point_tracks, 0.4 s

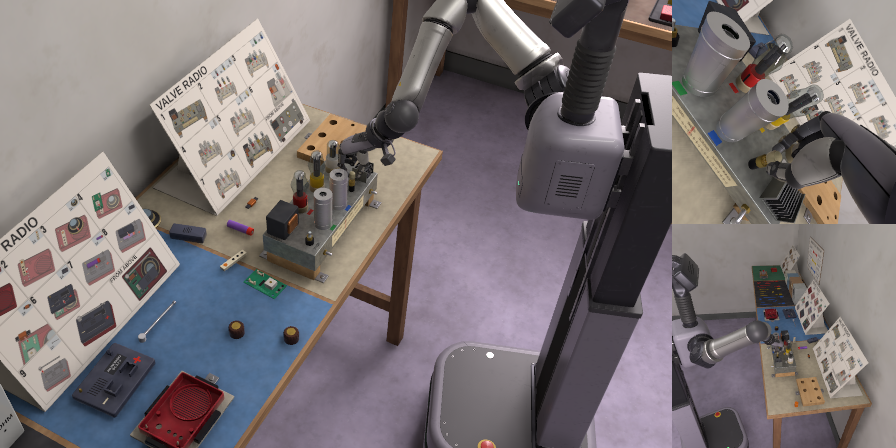R 37 -113 1746, -1 71 71, -95 -23 21, 2, tips 10 29 104, 16 50 105, 5 37 61, -8 35 54. Base. Camera 1289, 1 -71 -71
0: (353.1, 130.0, 1.661)
1: (356.1, 173.6, 1.744)
2: (346.8, 171.4, 1.748)
3: (0.010, 0.029, 0.104)
4: (0.016, 0.050, 0.105)
5: (0.005, 0.037, 0.061)
6: (-0.008, 0.035, 0.054)
base: (0.000, 0.000, 0.000)

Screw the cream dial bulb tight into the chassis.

0: (353.3, 130.1, 1.661)
1: (357.0, 173.8, 1.743)
2: (346.5, 171.4, 1.749)
3: (0.014, 0.025, 0.104)
4: (0.013, 0.054, 0.105)
